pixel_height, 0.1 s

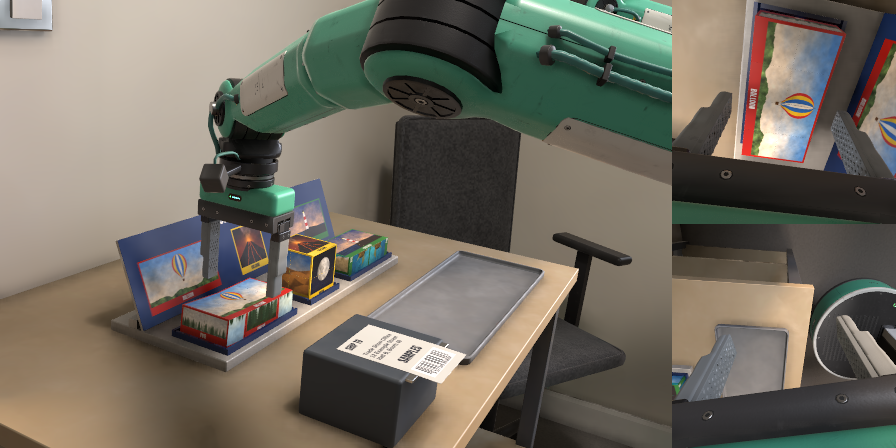R 437 157 1258, -1 100 0, 97 1 -25, 88. L -91 321 827, -1 100 -1, -88 -1 47, 86. Base. Camera 401, 2 28 96, 100 -9 0

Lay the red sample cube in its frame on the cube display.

R571129244 L238277079500500499460 B500500500
